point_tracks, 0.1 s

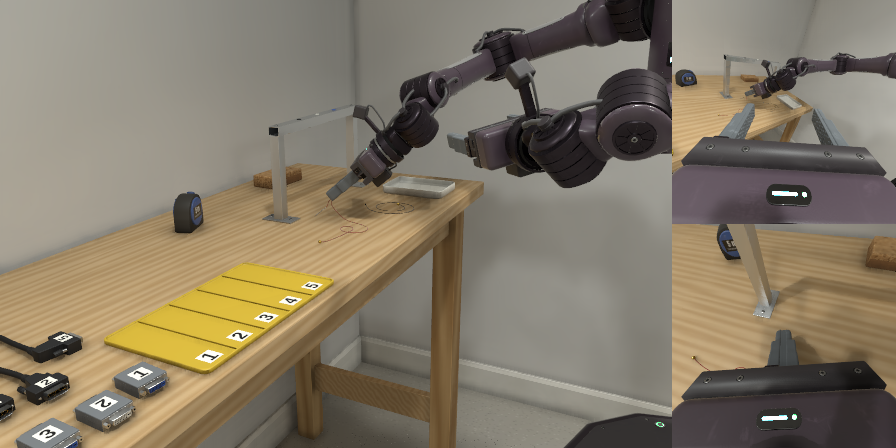R -4 -61 1289, -74 59 33, 18 -30 94, 0. L 207 -129 911, -22 -23 95, 94 -30 15, 82. Camera 384, -3 -95 -31
0: (379.2, 153.7, 1.249)
1: (332.1, 193.2, 1.279)
2: (334.0, 190.6, 1.298)
10: (527.2, 139.7, 0.797)
11: (516.8, 120.5, 0.918)
12: (450.3, 140.8, 0.903)

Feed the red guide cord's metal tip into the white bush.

0: (380.2, 131.4, 1.256)
1: (332.9, 171.4, 1.282)
2: (334.3, 169.0, 1.301)
10: (510.0, 145.5, 0.845)
11: (492.4, 129.2, 0.967)
12: (439.2, 143.8, 0.948)
